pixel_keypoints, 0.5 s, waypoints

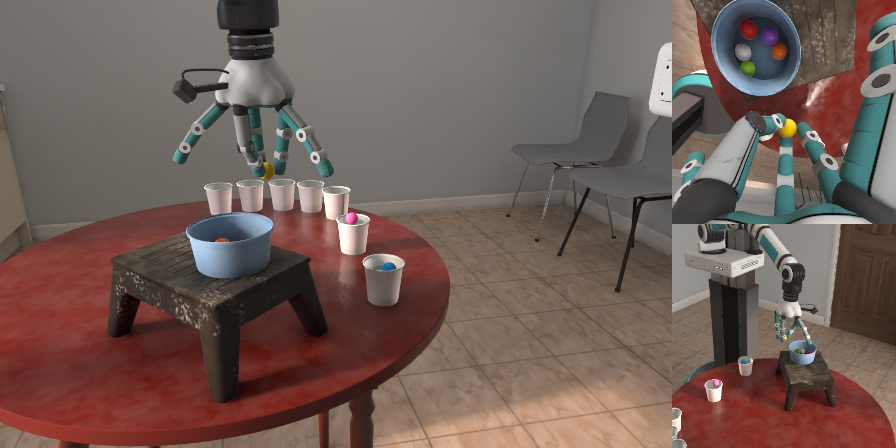R -106 -86 737, 3 90 43, 32 -41 85, 25, tips 0 -10 147, 112 -36 129, 14 21 155, -13 23 156, -111 -36 130. Camera 427, -1 -94 -35

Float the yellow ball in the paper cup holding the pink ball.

R491272687492384690488372677t500501499i500500500m499499500r501498499l499500500
